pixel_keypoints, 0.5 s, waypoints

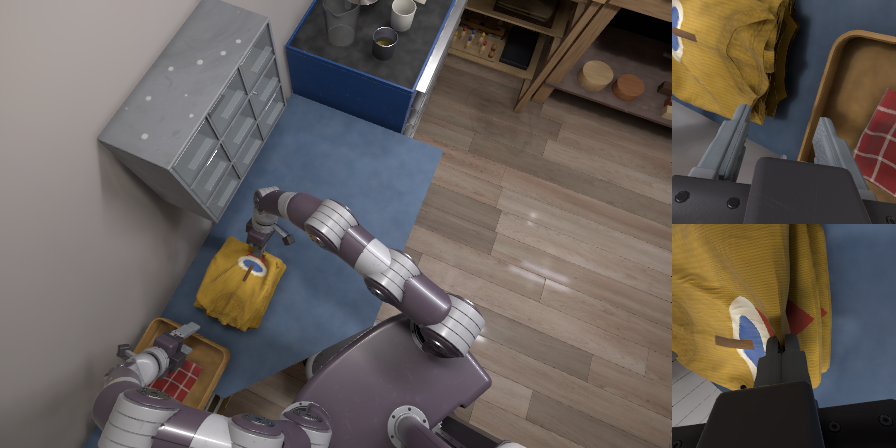R -235 84 1133, -26 66 71, 35 -62 70, 4. L -391 305 990, 22 -10 97, -37 91 18, 60. Base. Camera 1957, 0 -33 -94

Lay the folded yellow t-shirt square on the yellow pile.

R428502507422542509424537503 B500500500
